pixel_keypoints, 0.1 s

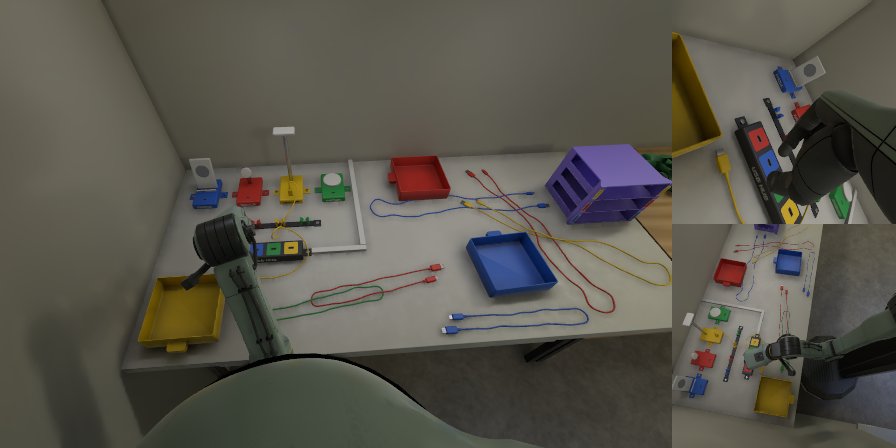R -215 59 751, 20 46 86, -56 -67 49, 12, tips 20 34 148, 21 78 150, 8 53 89, -13 49 80. Base. Head -17 51. Camera 720, 0 -62 -78

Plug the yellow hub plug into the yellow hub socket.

R378517505406563496403542504t500500500i500500500m500500500r500500499 B500500500 E501500
